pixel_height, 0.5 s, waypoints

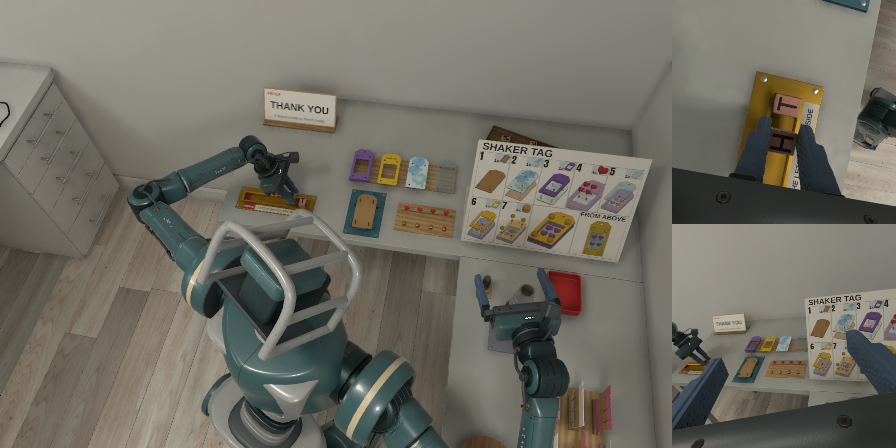R 276 1015 498, -8 20 98, 100 0 8, 110. L -205 1379 966, 40 91 -8, -20 0 -98, 25. Base. Camera 1434, -5 85 53, 100 6 0

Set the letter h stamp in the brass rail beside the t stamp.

R509278419 L293198034500500500476 B500500500
